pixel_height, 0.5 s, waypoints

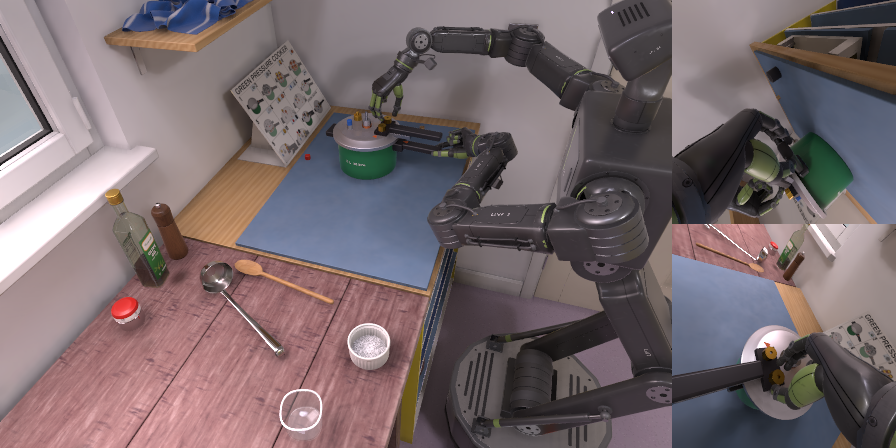R 107 684 1240, 0 100 0, -93 0 -36, 30, tips 15 24 124, 24 69 125, 7 69 125, -10 41 66, -21 39 60. L 248 763 1142, -89 30 34, -42 -27 -87, 23, tips 15 -27 124, 24 -64 125, 6 -67 125, -10 -43 56, -22 -42 51. Base. Camera 877, -5 67 74, 100 7 0

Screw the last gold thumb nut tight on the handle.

R387115189500409500500t500500500i500500500m500500500r500500500l500500500 L437150115500500500485t500487497i499504499m500510497r500500500l500500500 B500500500
